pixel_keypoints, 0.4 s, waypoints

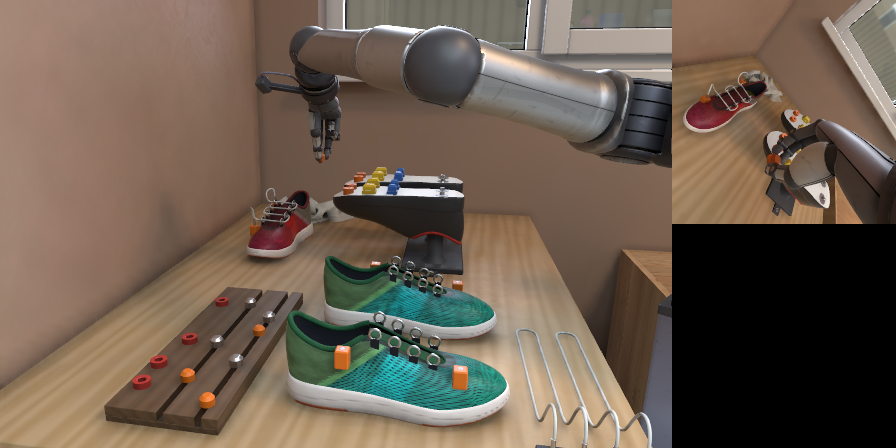R -27 -128 1008, 0 96 26, 23 -26 94, 10, tips 14 28 105, 20 51 105, 5 49 105, -9 36 47. Base. Camera 382, 0 -96 -27

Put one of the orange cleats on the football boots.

R512320577510414581512412570t501511497i499495498m500495498r500499501 B500500500
